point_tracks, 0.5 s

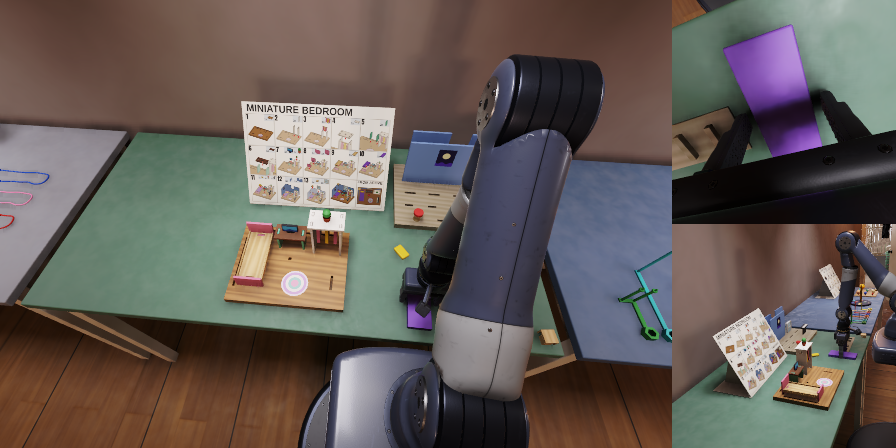R 211 190 802, 0 58 82, -99 -10 7, 75. Base. Head 5 55. Camera 787, 0 -57 -82
0: (430.0, 277.4, 0.704)
1: (437.3, 300.2, 0.799)
2: (399.5, 295.9, 0.806)
base: (0.000, 0.000, 0.000)
head: (0.095, 0.964)

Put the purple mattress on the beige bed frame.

0: (430.1, 277.6, 0.704)
1: (432.2, 299.8, 0.800)
2: (404.8, 296.6, 0.805)
